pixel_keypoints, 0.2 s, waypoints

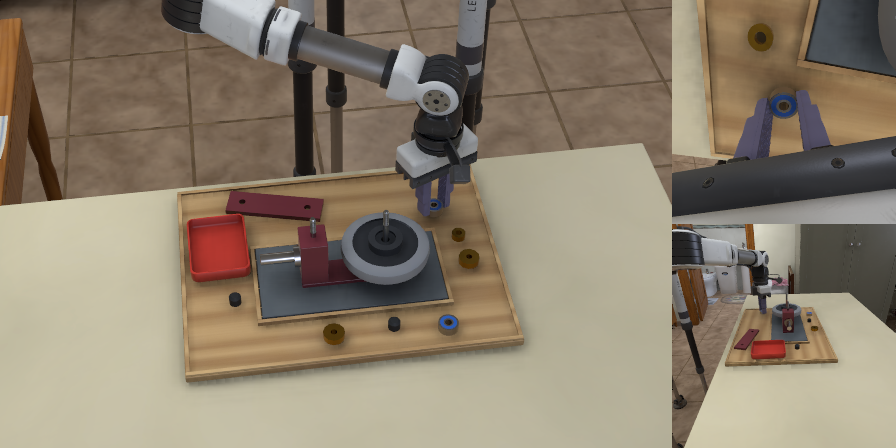R 146 -33 1668, 2 69 72, -86 38 -34, 25. Base. Camera 1227, -1 -69 -73

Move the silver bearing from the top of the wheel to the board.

R599384504601468501590476506 B500500500
